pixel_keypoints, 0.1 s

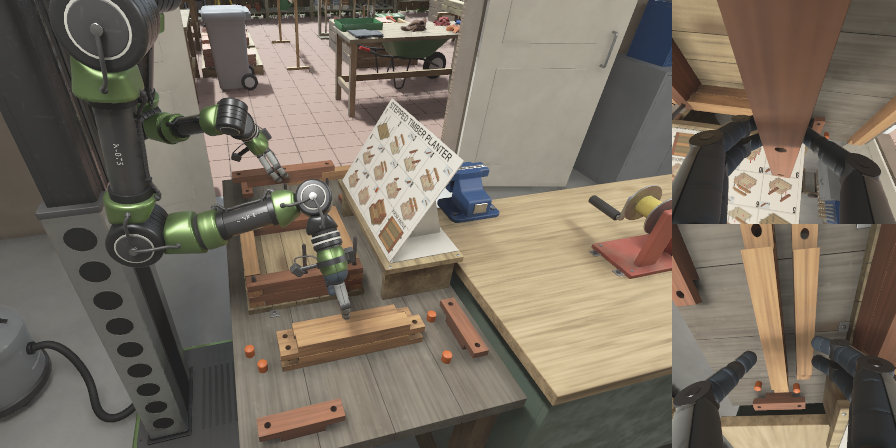R 10 166 893, 16 79 59, -26 -54 80, 60, tips 0 -39 145, 12 38 147, -12 38 147. L -163 -152 1203, 50 68 54, -21 -51 83, 31, tips 0 24 144, 12 -25 146, -12 -25 147. Base. Camera 1626, 1 -81 -59

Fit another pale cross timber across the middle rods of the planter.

R518578510522661506511618510t500500500i500500500m500500500 L419374500444418495445425505t500468484i500527489m500528488
